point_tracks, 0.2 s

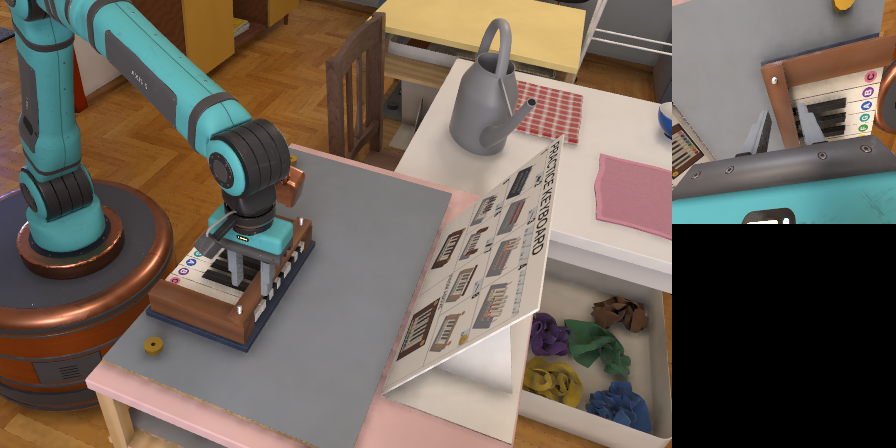R -127 87 869, -8 76 64, -93 -28 22, 38. Camera 731, 8 -76 -64
0: (249.7, 219.5, 0.792)
1: (268.3, 286.0, 0.863)
2: (234.0, 274.4, 0.875)

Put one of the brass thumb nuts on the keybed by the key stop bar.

0: (225.8, 215.8, 0.769)
1: (247.6, 283.4, 0.841)
2: (211.2, 273.5, 0.850)
